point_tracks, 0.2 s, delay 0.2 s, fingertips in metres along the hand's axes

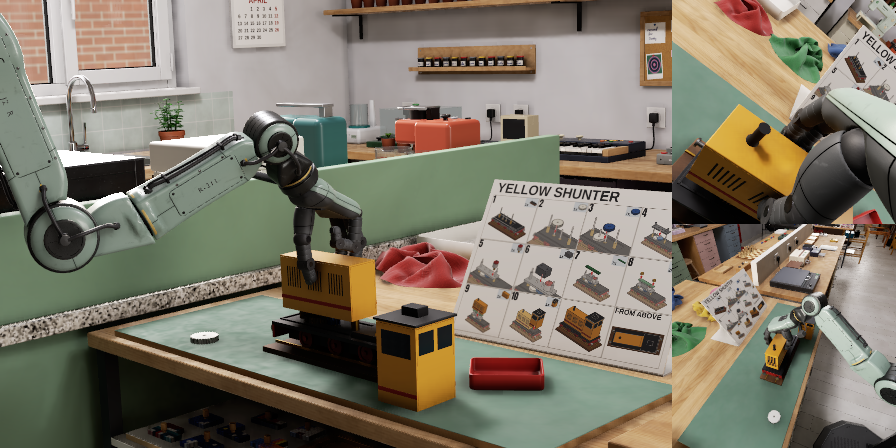R -14 75 1805, 4 99 17, 72 -15 68, 53, tips 20 20 149, 31 91 150, 8 91 149, -13 48 73. Camera 532, -4 -99 -17
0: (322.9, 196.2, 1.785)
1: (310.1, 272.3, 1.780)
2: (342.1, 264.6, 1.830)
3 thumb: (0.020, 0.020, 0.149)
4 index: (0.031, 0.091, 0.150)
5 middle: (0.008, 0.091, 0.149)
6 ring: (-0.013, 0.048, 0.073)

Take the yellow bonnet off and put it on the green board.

0: (322.1, 156.9, 1.775)
1: (312.4, 232.5, 1.775)
2: (338.0, 227.3, 1.814)
3 thumb: (0.021, 0.038, 0.146)
4 index: (0.030, 0.082, 0.149)
5 middle: (0.007, 0.082, 0.147)
6 ring: (-0.013, 0.050, 0.069)
